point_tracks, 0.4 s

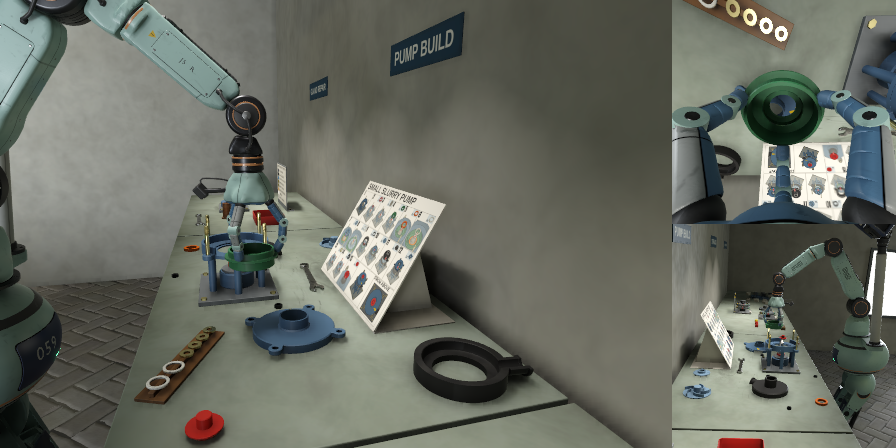R -168 45 835, 0 98 21, 25 -21 94, 85, tips 0 -53 147, 44 24 147, -44 23 147. Base. Camera 1258, 1 -98 -22
0: (247.9, 185.6, 0.809)
1: (238.2, 252.9, 0.785)
2: (261.7, 239.2, 0.885)
3: (0.000, -0.053, 0.147)
4: (0.044, 0.024, 0.147)
5: (-0.044, 0.023, 0.147)
base: (0.000, 0.000, 0.000)

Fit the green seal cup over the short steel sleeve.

0: (240.0, 160.3, 0.886)
1: (232.6, 220.2, 0.869)
2: (251.8, 212.0, 0.955)
3: (0.000, -0.044, 0.147)
4: (0.026, 0.016, 0.144)
5: (-0.026, 0.015, 0.144)
